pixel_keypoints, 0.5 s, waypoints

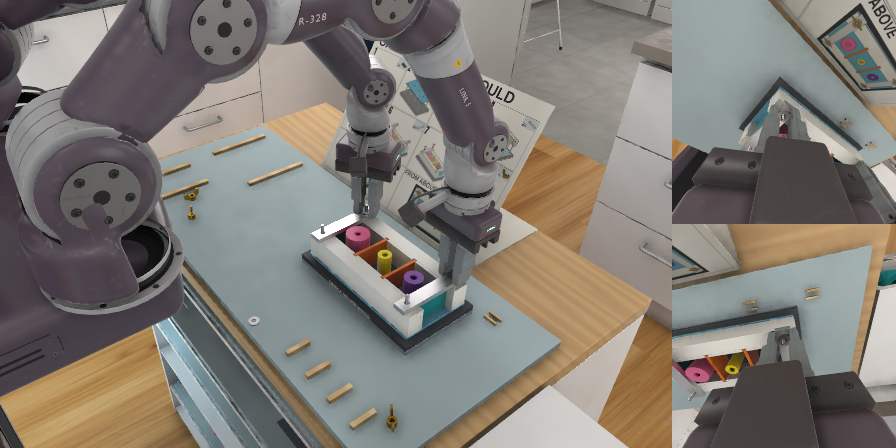R 175 68 889, 0 79 61, 60 49 -64, 17. L 52 -30 1017, 1 79 61, 92 24 -32, 16. Base. Camera 687, 0 -80 -61

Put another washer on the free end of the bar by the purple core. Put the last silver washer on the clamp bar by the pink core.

R627466498606553502629579494 L531379498543476496517466500 B500500500
